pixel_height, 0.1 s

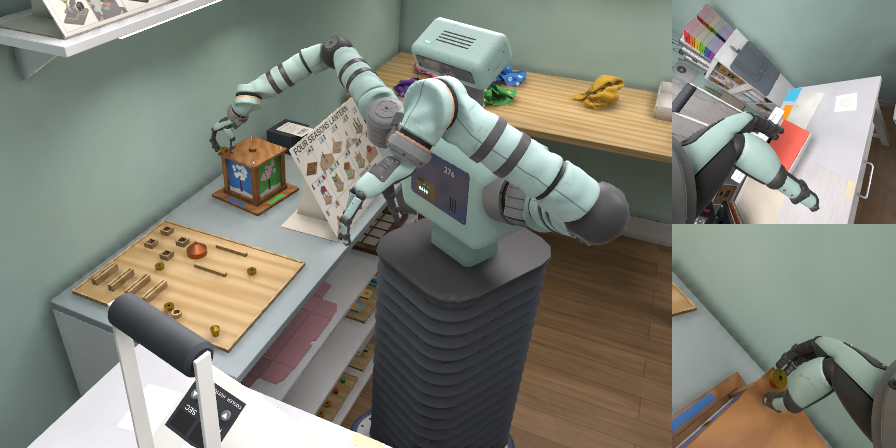R -341 865 1726, 2 100 0, -92 1 40, 35, tips 12 16 105, 20 63 105, 5 63 106. L 54 524 788, 0 100 0, 83 0 55, 81, tips 13 10 103, 18 -89 104, 3 -90 105. Base. Camera 1036, 0 55 83, 100 0 0

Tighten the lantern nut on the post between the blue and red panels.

R223147171499478502490t501506500i500495500m500495500 L370224512500500500500 B500500500
